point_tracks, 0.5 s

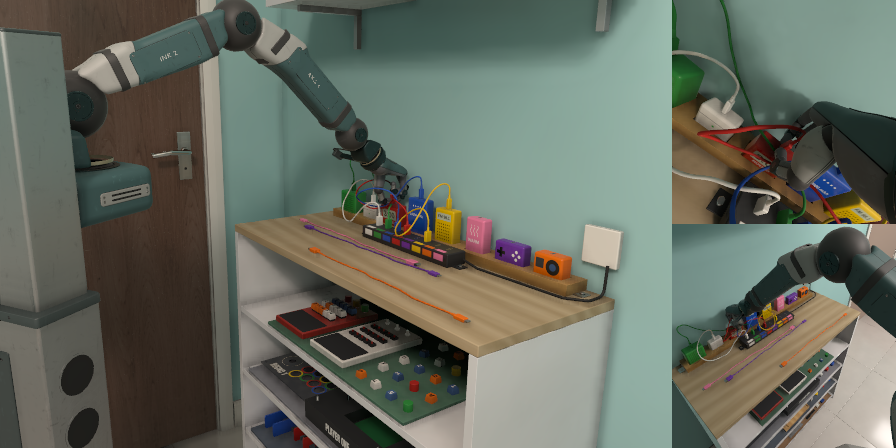R 146 -50 1460, 11 93 35, 84 -28 47, 1, tips 19 35 107, 18 58 110, 7 45 63. Base. Camera 376, 1 -97 -24
0: (389.0, 157.3, 1.418)
1: (389.6, 204.4, 1.455)
2: (396.1, 202.2, 1.465)
3: (0.019, 0.035, 0.107)
4: (0.018, 0.058, 0.110)
5: (0.007, 0.045, 0.063)
base: (0.000, 0.000, 0.000)

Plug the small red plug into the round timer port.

0: (388.2, 158.6, 1.424)
1: (389.8, 206.0, 1.456)
2: (395.8, 203.9, 1.466)
3: (0.022, 0.063, 0.087)
4: (0.025, 0.031, 0.087)
